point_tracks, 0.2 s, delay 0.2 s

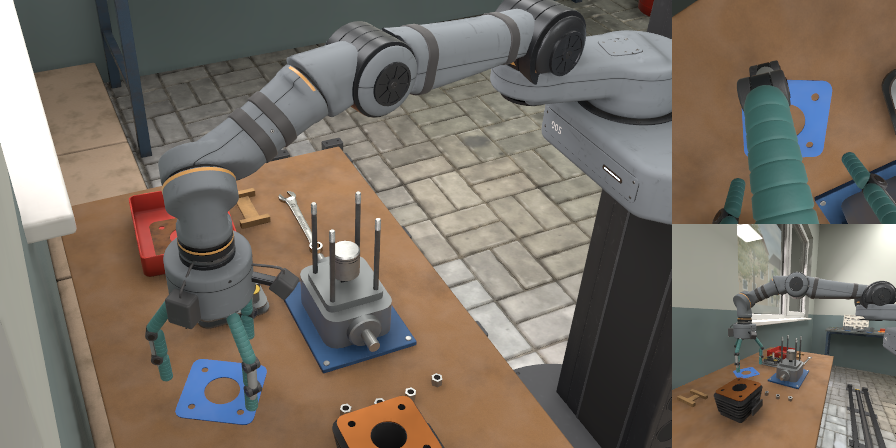R -145 189 1092, 1 79 61, -59 -49 64, 125. Base. Camera 852, 0 -80 -61
0: (212.9, 302.0, 1.018)
1: (251.8, 406.7, 1.045)
2: (193.9, 338.7, 1.138)
base: (0.000, 0.000, 0.000)

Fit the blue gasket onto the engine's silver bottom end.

0: (215.3, 316.1, 1.030)
1: (253.6, 419.3, 1.057)
2: (196.2, 351.0, 1.149)
